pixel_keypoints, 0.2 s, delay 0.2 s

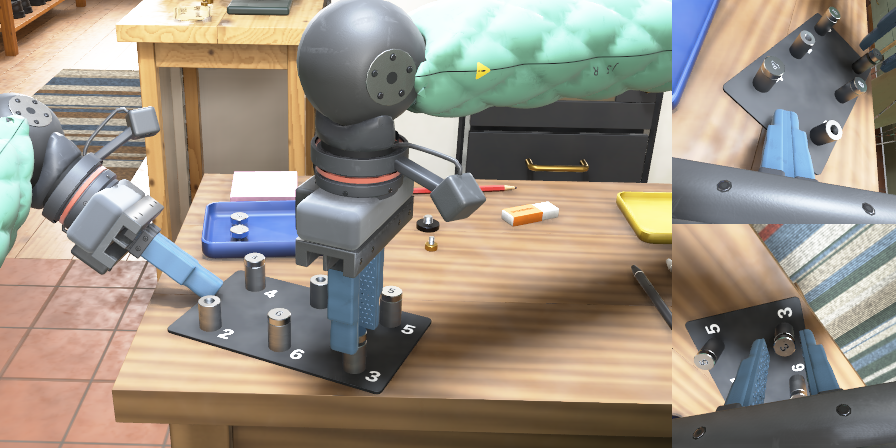R 15 78 676, -1 90 43, -43 38 -82, 29. L -117 55 779, 79 60 12, 3 17 -99, 0. Camera 1227, 1 -90 -43

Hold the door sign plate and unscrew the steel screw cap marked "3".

R521438498548644476487653523 L263475501370599501372590501
